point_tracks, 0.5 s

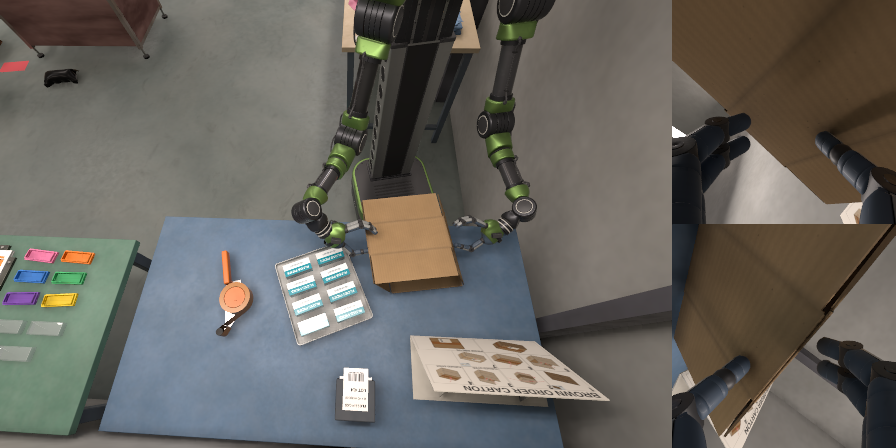R 112 55 1020, 98 15 14, 19 -89 -42, 61, tips 0 -40 145, 12 38 147, -12 38 147. L 429 39 1068, -100 9 1, 9 94 32, 59, tips 0 38 145, 12 -38 147, -12 -38 147. Base. Camera 1910, -3 -42 -91
0: (333.4, 234.3, 1.003)
1: (365.7, 249.7, 1.037)
2: (371.5, 228.8, 1.003)
3: (0.000, -0.040, 0.145)
4: (0.012, 0.038, 0.147)
5: (-0.012, 0.038, 0.147)
10: (491.5, 230.9, 1.067)
11: (456.9, 244.4, 1.081)
12: (457.7, 223.5, 1.055)
13: (0.000, 0.038, 0.145)
14: (0.012, -0.038, 0.147)
15: (-0.012, -0.038, 0.147)
base: (0.000, 0.000, 0.000)

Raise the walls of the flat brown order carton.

0: (343.7, 244.7, 1.044)
1: (380.2, 249.6, 1.046)
2: (376.9, 228.2, 1.021)
3: (0.000, -0.038, 0.146)
10: (500.4, 229.7, 1.064)
11: (465.5, 243.5, 1.078)
12: (466.6, 221.8, 1.052)
13: (0.000, 0.040, 0.145)
